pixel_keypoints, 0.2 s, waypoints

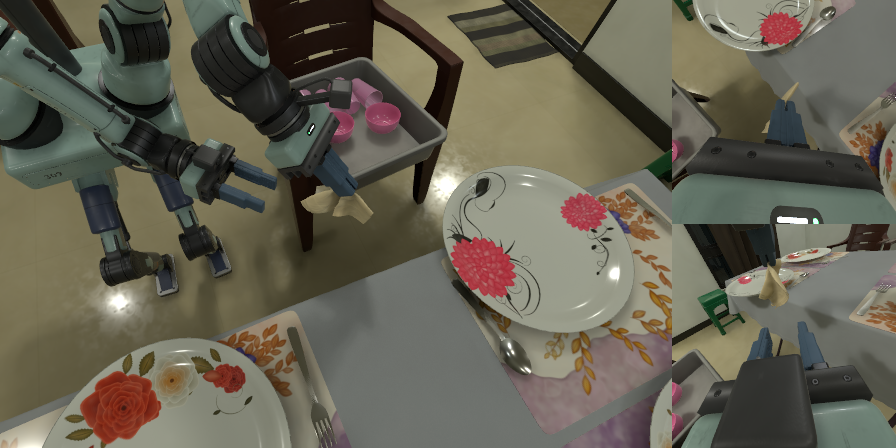R -121 -52 617, 93 38 0, -33 81 -48, 39. L 12 -56 539, 57 57 59, -39 82 -41, 2. Camera 1333, 2 -50 -87

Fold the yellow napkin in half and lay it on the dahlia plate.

R333408500407431499387476493 L498327511545425504550412499
